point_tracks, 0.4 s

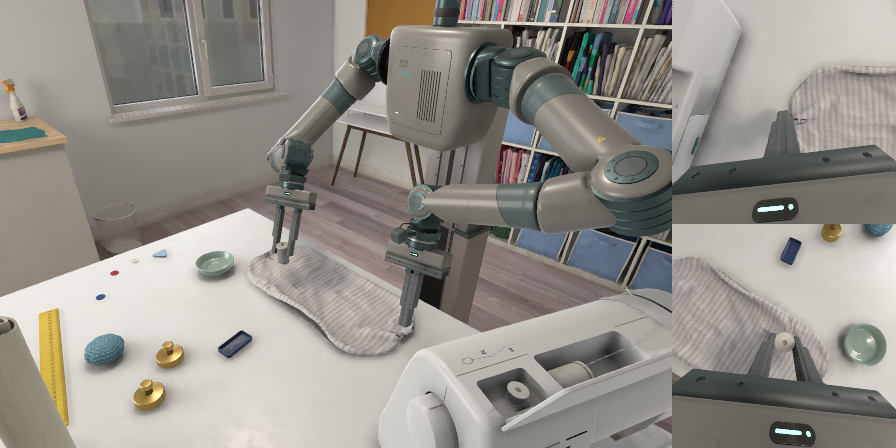R -142 70 1048, -16 98 8, -94 -17 29, 32. L 149 206 843, -15 97 20, -79 -24 57, 0. Camera 654, 2 -88 -47
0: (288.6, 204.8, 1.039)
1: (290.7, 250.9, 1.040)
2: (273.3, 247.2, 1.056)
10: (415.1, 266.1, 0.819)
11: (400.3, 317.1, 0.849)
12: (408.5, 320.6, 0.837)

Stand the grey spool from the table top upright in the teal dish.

0: (253.5, 201.1, 1.055)
1: (250.5, 246.3, 1.057)
2: (238.0, 241.6, 1.078)
10: (414.9, 266.0, 0.819)
11: (400.2, 317.0, 0.849)
12: (408.4, 320.5, 0.837)
